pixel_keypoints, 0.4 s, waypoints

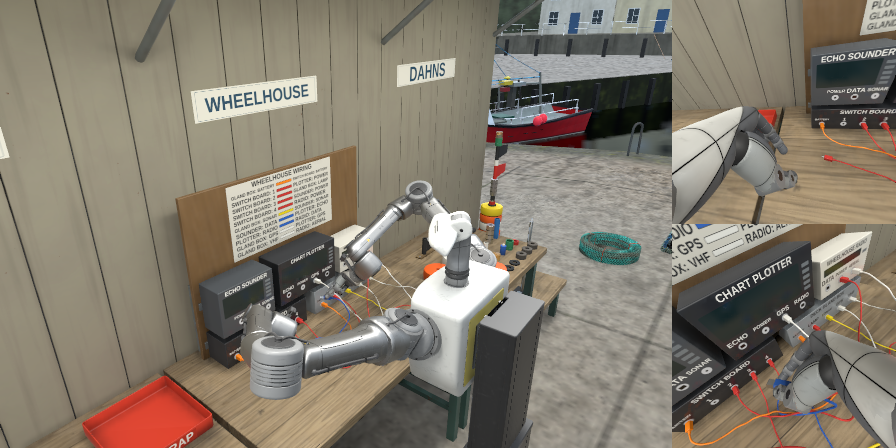R -32 274 1800, -68 73 7, 1 -9 100, 0, tips 17 41 133, 17 65 136, 7 48 68, -11 46 60. L -219 401 1443, 14 68 72, 96 8 -27, 16, tips 15 -28 134, 16 -74 135, 7 -47 80, -11 -44 71. Base. Camera 1168, -3 -92 -38

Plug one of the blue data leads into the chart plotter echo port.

R495577478476604510478601508t505537480i508460478m500500500r500499501 L418663500434695499422692501t500500500i500500500m500501499r500500499 B500500500
